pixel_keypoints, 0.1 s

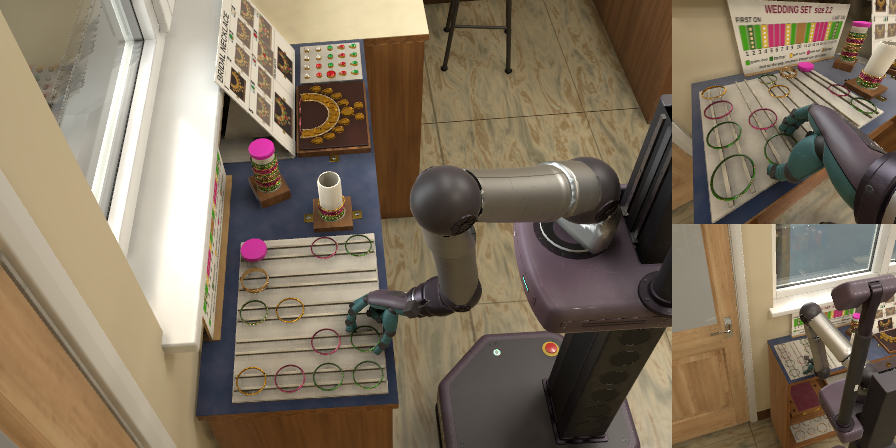R 58 225 1443, -40 81 44, -70 -57 42, 57, tips 15 9 125, 23 80 125, 6 82 125, -10 41 64, -21 39 58. Base. Camera 1297, -6 -62 -78

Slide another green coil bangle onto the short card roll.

R550571496537657497512623496t500502500i500499500m500498500r500500498l500500499
